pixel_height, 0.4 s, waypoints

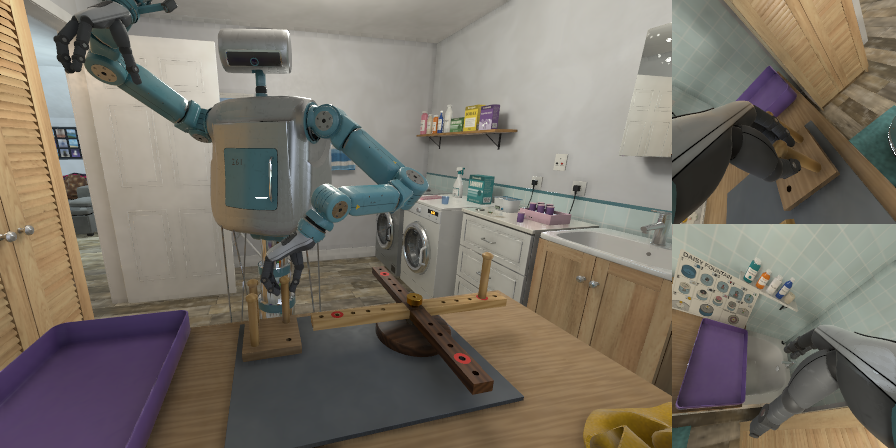R -449 -139 643, 0 100 0, -35 0 -94, 96, tips 15 -12 123, 21 106 124, 4 106 125. L -116 313 628, 0 100 -1, 97 0 23, 18, tips 15 -31 125, 24 -64 125, 6 -65 125. Base. Camera 431, 0 25 97, 100 0 0

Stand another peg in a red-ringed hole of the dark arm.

R107071571 L284285120501500500482t501495499i500505500m500505499 B500500500
